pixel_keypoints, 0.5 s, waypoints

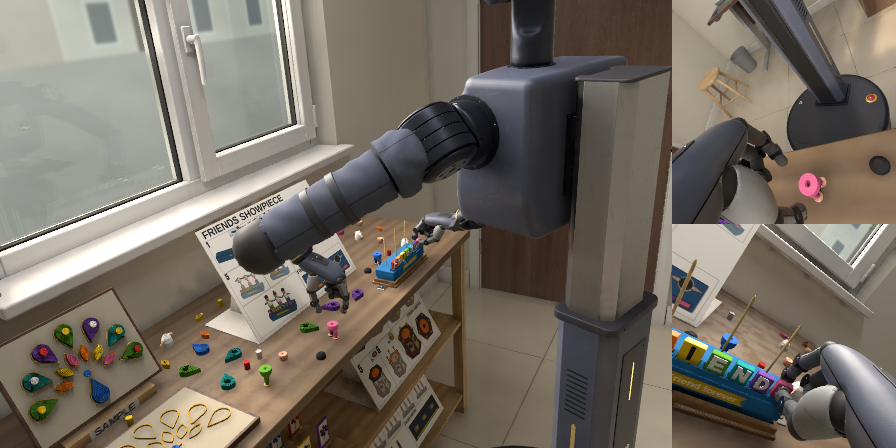R 256 61 1562, -29 77 57, -67 -59 45, 0, tips 18 55 117, 21 73 126, 6 36 72, -9 33 68, -20 34 62. L -12 195 1240, 10 93 36, -98 2 21, 27, tips 15 -18 124, 15 -76 125, 6 -44 74, -10 -40 66, -21 -39 60. Base. Camera 1443, -10 -93 -36

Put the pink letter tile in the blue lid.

R603482500590535499583526502t497484506i500503500m500500501r500500499l501501500 L488554500485624499503624501t500500500m500500500r500500500l500500500 B500500500
